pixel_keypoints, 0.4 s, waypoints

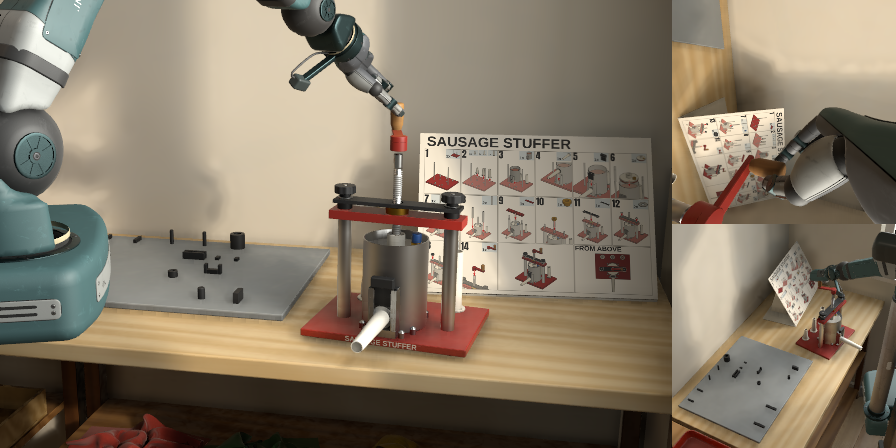R 94 -184 1484, 71 66 22, -4 -27 96, 7, tips 17 30 124, 16 60 125, 7 45 63. Base. Camera 1391, 1 -97 -25

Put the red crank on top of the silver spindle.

R504260503559342505557338500t500518495i502483494m500500500 B500500500
